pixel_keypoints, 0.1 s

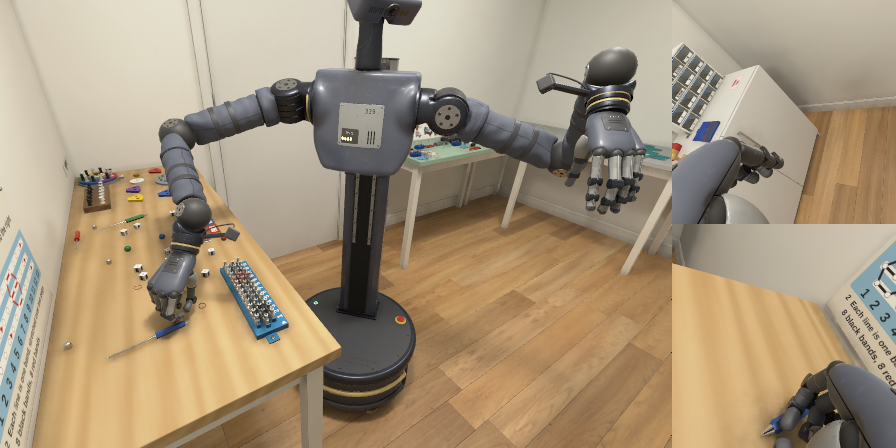R -330 199 708, -4 91 40, -21 39 -90, 0, tips 17 36 106, 19 58 108, 7 43 74, -10 40 66, -21 39 60. L 442 -58 587, -3 88 47, 25 -44 86, 96, tips 15 12 123, 21 -106 124, 4 -106 125, -13 -107 122, -28 -104 102. Base. Camera 530, 3 -88 -47

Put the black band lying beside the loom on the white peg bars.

R345555520t500500500i500500500m500500500r500500500l500500500 L771348500 B500500500
